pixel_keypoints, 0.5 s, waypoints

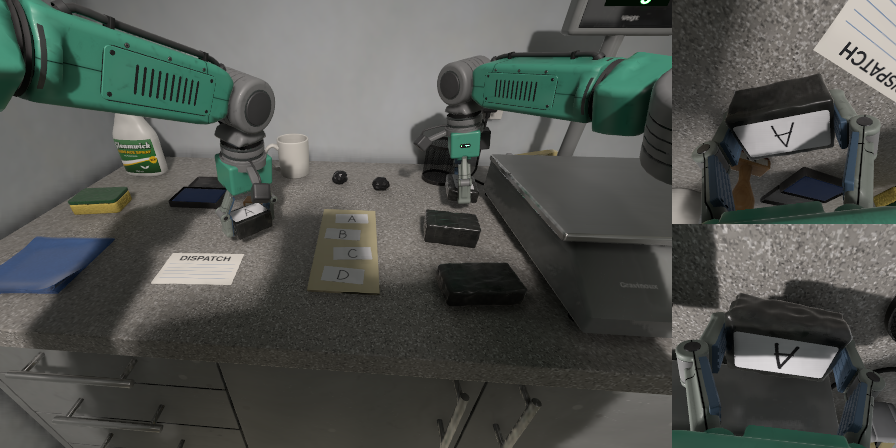R 270 -75 670, 17 84 51, 22 -54 81, 83. L -158 -5 563, -12 75 65, -75 36 -56, 68. Base. Head -12 33. Camera 505, 0 -83 -55

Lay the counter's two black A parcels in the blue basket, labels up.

R642293307645413323631384336 L363320287350455299395426327
